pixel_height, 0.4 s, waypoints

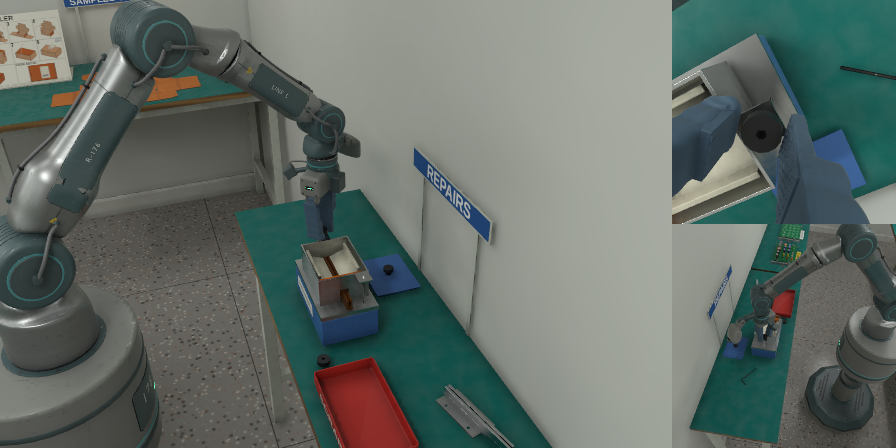R -50 743 1181, -1 100 0, 45 1 89, 31. Base. Camera 898, -2 53 85, 100 3 0

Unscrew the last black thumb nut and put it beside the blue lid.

R327228155500602499500
